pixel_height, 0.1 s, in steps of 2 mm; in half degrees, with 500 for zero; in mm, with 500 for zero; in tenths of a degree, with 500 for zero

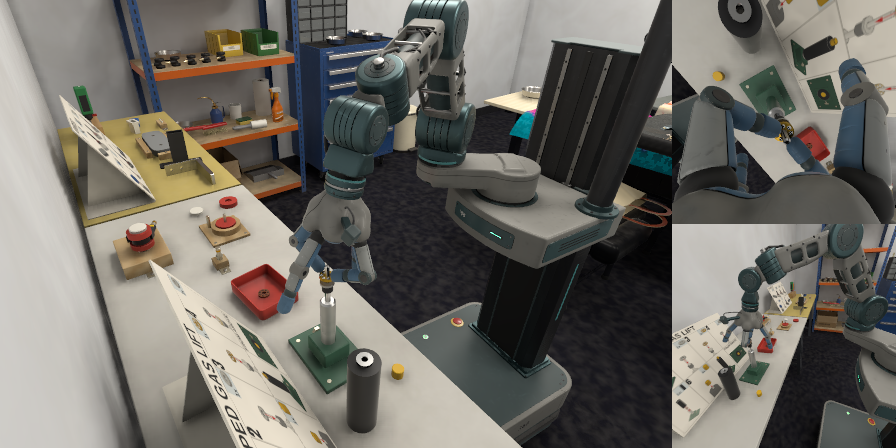R -19 441 513, -18 97 -16, -79 -5 61, 16, tips 0 -18 127, 97 0 156, 0 18 128, -97 0 155. Base. Camera 1403, 0 54 84, 100 0 0

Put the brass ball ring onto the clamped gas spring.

R325284478500500500485t500503497i501500500m500495496r500500500 B500500500
